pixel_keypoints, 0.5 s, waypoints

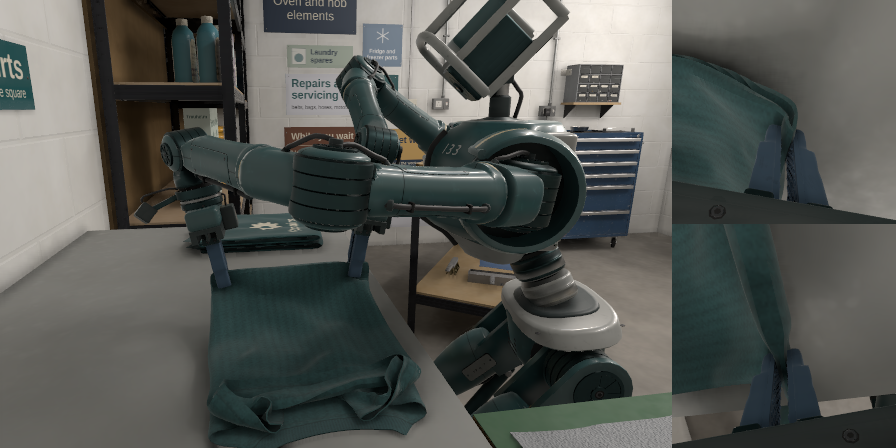R 30 76 779, -17 97 14, -20 -18 96, 8. L -181 87 736, 21 95 21, -19 -18 97, 7. Base. Camera 1153, 0 -97 -24

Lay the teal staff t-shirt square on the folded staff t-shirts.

R515290491500396534496391522 L349288468371396506371402518 B500500500
